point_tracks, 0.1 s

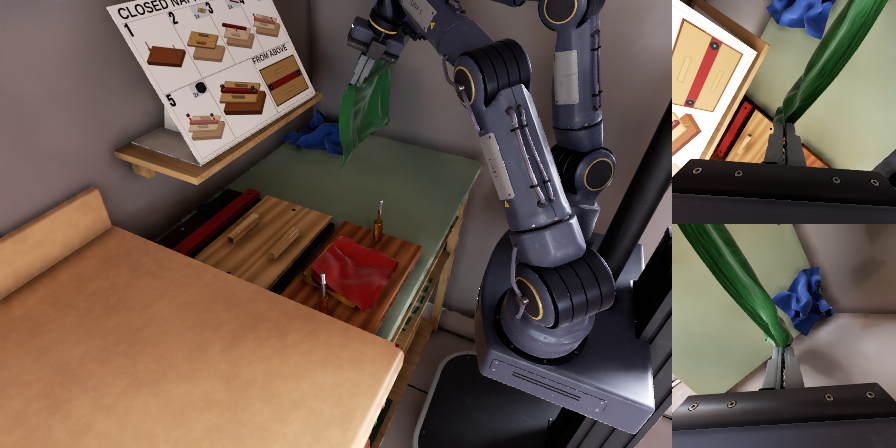R 153 -450 1167, -34 57 75, -52 -78 35, 2. L 48 -327 1006, -37 61 70, 93 27 26, 2. Base. Camera 680, 1 -79 -61
0: (415.1, 8.4, 1.077)
1: (395.9, 53.6, 1.163)
2: (391.1, 48.3, 1.171)
10: (379.8, 29.3, 0.922)
11: (360.8, 79.7, 1.008)
12: (351.8, 76.2, 1.003)
base: (0.000, 0.000, 0.000)

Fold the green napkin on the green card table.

0: (415.5, 8.1, 1.077)
1: (395.8, 53.0, 1.164)
2: (391.4, 48.0, 1.171)
10: (379.8, 29.3, 0.921)
11: (360.3, 79.4, 1.008)
12: (351.9, 76.2, 1.002)
